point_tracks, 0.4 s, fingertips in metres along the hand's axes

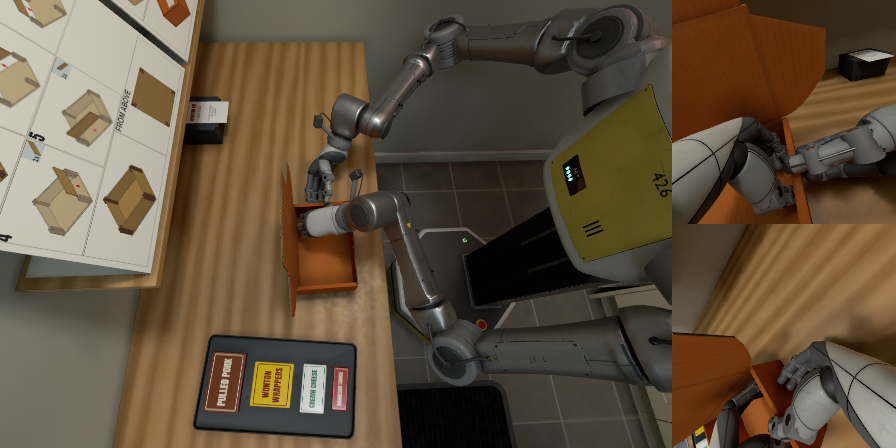R -43 -59 807, -2 99 -12, -55 9 83, 47, tips 13 19 134, 25 82 136, 6 83 136, -11 83 132. L -45 -17 833, -5 -2 100, 96 -26 4, 29, tips 15 -28 134, 25 -73 136, 6 -74 135, -11 -74 131. Base. Camera 814, 3 -34 -94
0: (319.6, 156.1, 0.822)
1: (325.1, 198.3, 0.780)
2: (312.2, 202.2, 0.835)
3 thumb: (0.013, 0.019, 0.134)
4 index: (0.025, 0.082, 0.136)
5 middle: (0.006, 0.083, 0.136)
6 ring: (-0.011, 0.083, 0.132)
10: (318.0, 216.7, 0.713)
11: (327.0, 214.2, 0.834)
12: (309.4, 218.9, 0.832)
13 thumb: (0.015, -0.028, 0.134)
14 index: (0.025, -0.073, 0.136)
15 middle: (0.006, -0.074, 0.135)
16 ring: (-0.011, -0.074, 0.131)
base: (0.000, 0.000, 0.000)

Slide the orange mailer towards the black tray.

0: (319.3, 157.9, 0.821)
1: (325.0, 200.1, 0.778)
2: (312.2, 204.1, 0.833)
3 thumb: (0.014, 0.020, 0.134)
4 index: (0.025, 0.081, 0.135)
5 middle: (0.007, 0.083, 0.136)
10: (317.9, 216.2, 0.714)
11: (327.0, 213.6, 0.835)
12: (309.6, 218.1, 0.833)
13 thumb: (0.015, -0.027, 0.134)
14 index: (0.026, -0.072, 0.135)
base: (0.005, 0.009, 0.000)
